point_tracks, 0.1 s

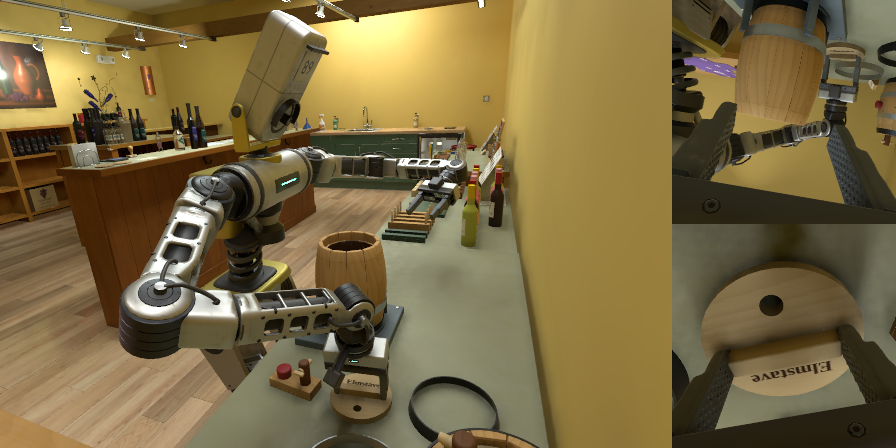R 46 316 720, 10 86 49, -97 -3 24, 79. L 246 -33 1079, -63 64 -44, 68 19 -71, 70. Base. Camera 554, -5 -95 -31
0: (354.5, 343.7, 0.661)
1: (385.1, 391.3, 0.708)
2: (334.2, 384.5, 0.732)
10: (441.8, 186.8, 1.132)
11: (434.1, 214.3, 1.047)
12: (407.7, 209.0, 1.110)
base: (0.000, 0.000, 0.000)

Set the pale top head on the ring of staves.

0: (354.5, 342.8, 0.661)
1: (382.5, 390.1, 0.709)
2: (336.7, 384.0, 0.731)
10: (441.8, 186.9, 1.131)
11: (434.1, 214.4, 1.047)
12: (407.7, 209.1, 1.110)
